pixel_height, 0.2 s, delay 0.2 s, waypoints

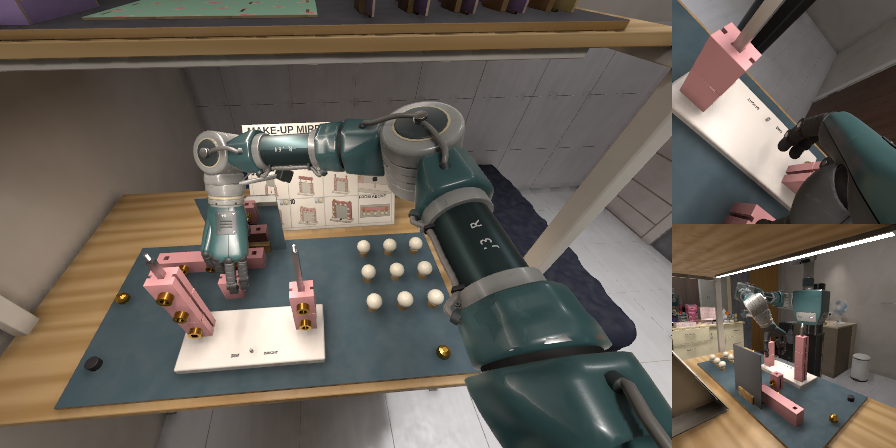R -190 446 326, -15 98 8, 15 10 -98, 70, tips 15 5 124, 23 89 126, 6 90 126, -10 40 66, -22 39 60. Base. Head -17 45. Camera 593, 0 71 71, 100 0 0

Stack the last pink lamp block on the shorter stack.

R238262136495574493499t500499500i501500500m500499500r500500500l500500500 B500501500
